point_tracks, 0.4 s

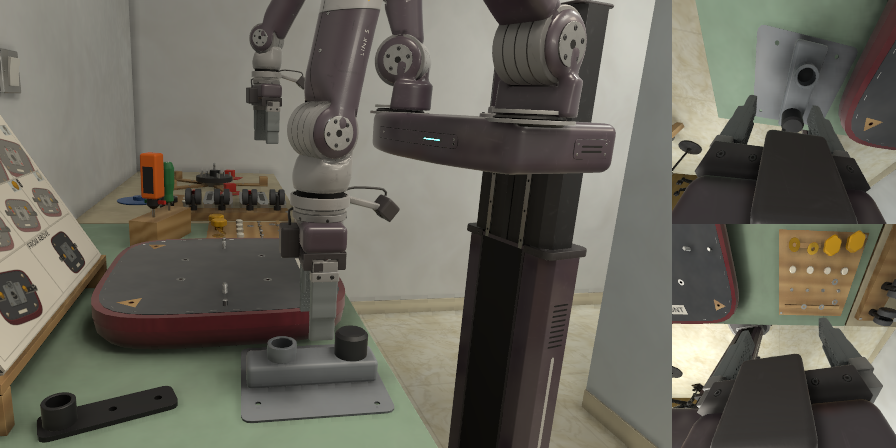R -170 -210 1211, -4 97 23, -40 -23 89, 94. L -25 112 618, -4 97 23, -19 -23 95, 74. Base. Camera 1156, 4 -97 -23
0: (265.4, 84.7, 1.183)
1: (271.8, 137.9, 1.160)
2: (258.6, 134.4, 1.261)
10: (318.4, 218.9, 0.590)
11: (309.4, 299.2, 0.662)
12: (321.3, 330.3, 0.573)
base: (0.000, 0.000, 0.000)

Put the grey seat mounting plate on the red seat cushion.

0: (265.4, 84.8, 1.184)
1: (271.8, 138.0, 1.161)
2: (258.6, 134.5, 1.262)
10: (321.3, 218.0, 0.617)
11: (312.8, 294.6, 0.691)
12: (323.6, 324.2, 0.601)
